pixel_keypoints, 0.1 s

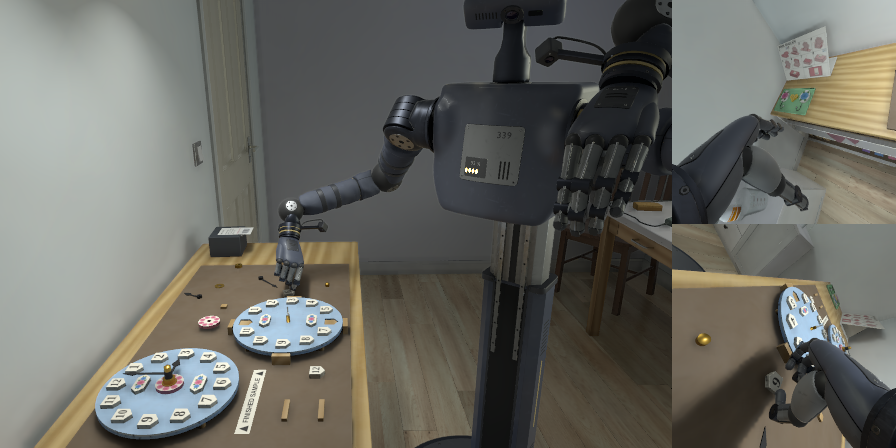R -134 177 1327, -26 94 20, 32 28 -91, 19, tips 17 23 106, 17 71 107, 7 44 74, -10 40 66, -22 39 59. L 277 -18 533, 2 95 30, 66 -24 71, 96, tips 15 12 123, 21 -106 124, 4 -106 125, -12 -107 122, -28 -104 102. Base. Camera 607, -2 -95 -30

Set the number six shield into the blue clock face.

R463539503451595500453603506t500500500i500500500m500500500r500500500l501500500 L760310500 B500500500
